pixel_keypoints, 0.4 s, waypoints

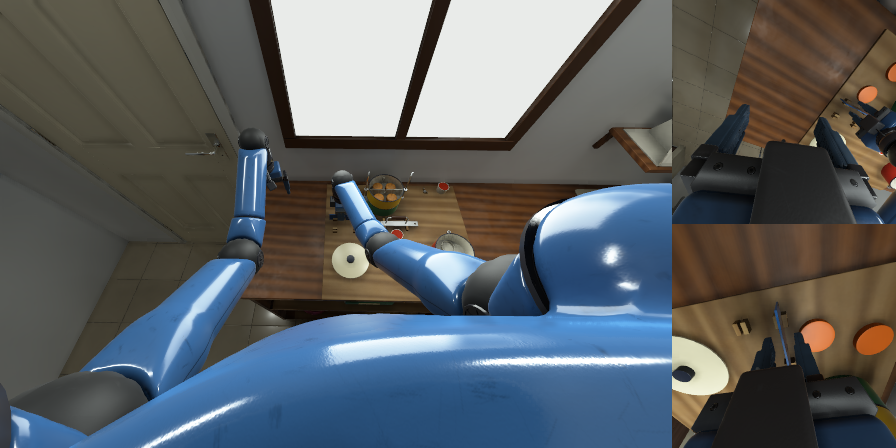R 22 -42 988, 0 49 87, 2 -87 49, 30. L -226 -114 809, 0 49 87, 97 -22 13, 94. Base. Camera 893, 0 -49 -87

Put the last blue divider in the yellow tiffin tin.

R505460500504487507504481492 L428416500 B500500500
